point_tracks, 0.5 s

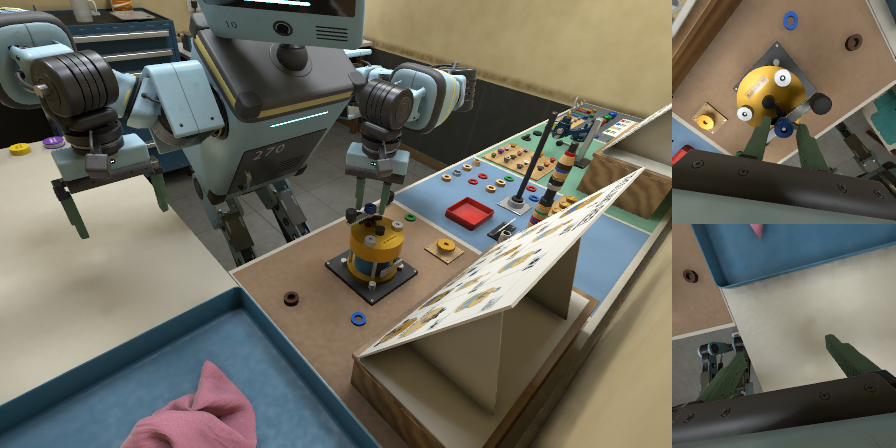R -342 -14 587, -6 79 61, -75 36 -55, 110. L 71 -38 740, -7 79 61, -97 -20 15, 36. Base. Camera 577, 6 -79 -61
0: (98.8, 146.2, 0.514)
1: (164.1, 201.3, 0.623)
2: (77.5, 229.7, 0.551)
10: (377.9, 150.7, 0.667)
11: (356.3, 201.7, 0.745)
12: (383.4, 207.0, 0.736)
base: (0.000, 0.000, 0.000)

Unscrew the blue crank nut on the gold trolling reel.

10: (377.8, 150.6, 0.667)
11: (361.5, 202.7, 0.743)
12: (378.0, 205.9, 0.738)
